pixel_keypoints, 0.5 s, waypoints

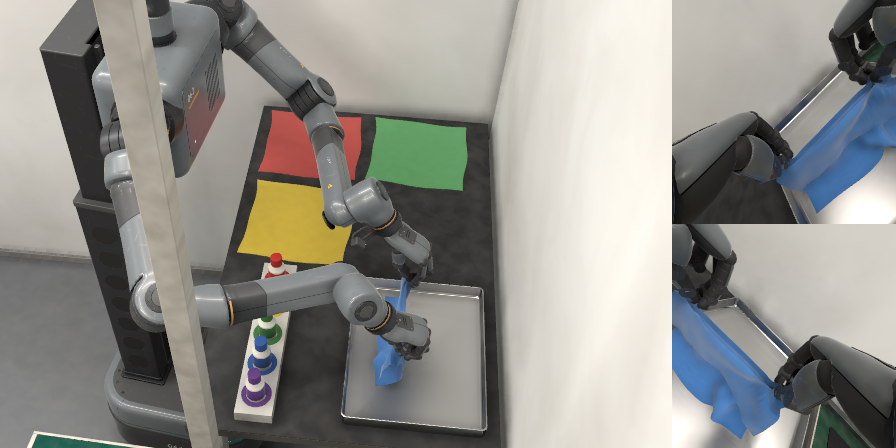R 139 252 1643, -2 68 73, 100 -4 7, 0, tips 17 41 122, 24 55 124, 6 51 124, -14 43 56. L 154 115 1769, -3 68 73, -96 -22 16, 0, tips 15 -51 120, 25 -60 126, 6 -57 122, -14 -43 56. Base. Camera 1492, 2 -68 -74

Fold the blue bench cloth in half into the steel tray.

R588650514577702513587701513t503522490i499488495m500488493r500500500 L589540514579593513588596513t505484491i498517493m500504498r500500500 B500500500
